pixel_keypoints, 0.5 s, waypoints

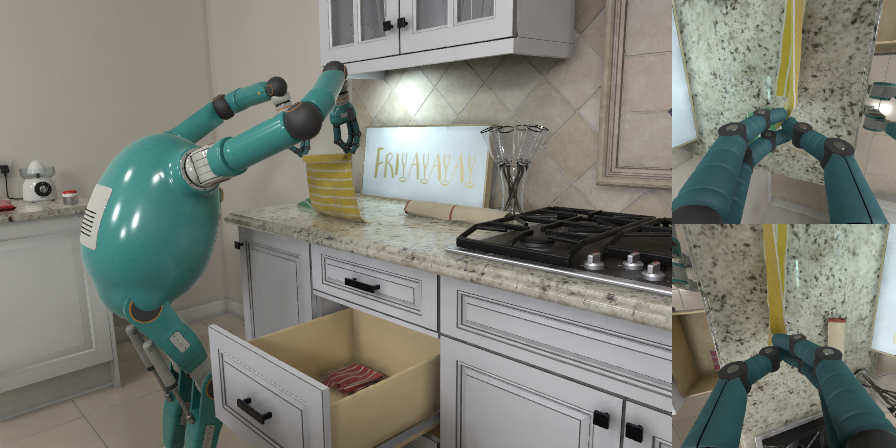R 40 -233 1686, 19 88 45, 74 -42 52, 0, tips 0 -2 144, 12 -5 144, -12 5 147. L -120 -249 1895, 35 91 23, -75 41 -51, 0, tips 0 6 145, 12 -5 147, -12 3 143. Base. Camera 1242, -3 -98 -19

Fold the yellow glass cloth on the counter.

R499349495500409490507404493t500524484i500486491m500478488 L446360496454411491461408495t500475484i500522487m500512493 B500500500
